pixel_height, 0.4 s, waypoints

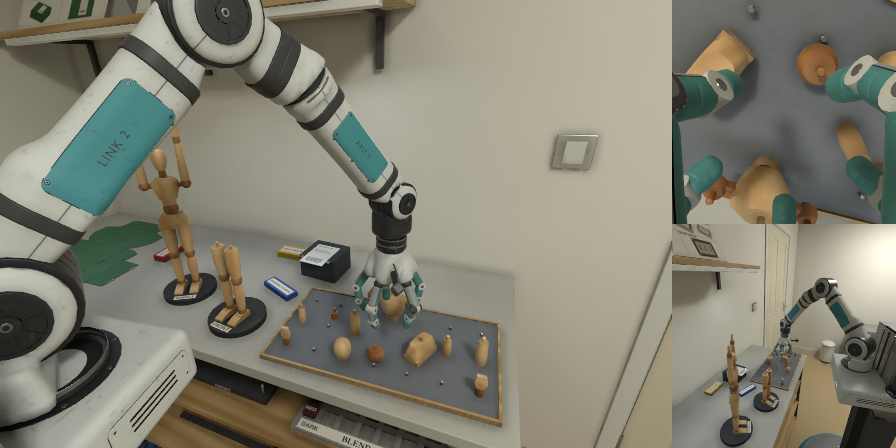R 93 484 625, -1 100 0, -57 0 82, 88, tips 0 -52 146, 50 -16 146, 31 42 146, -30 42 146, -50 -16 146. Camera 600, -2 41 91, 100 4 0

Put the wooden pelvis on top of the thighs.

R422327082500488499501t500500500i500500500m500500500r500499500l500500500
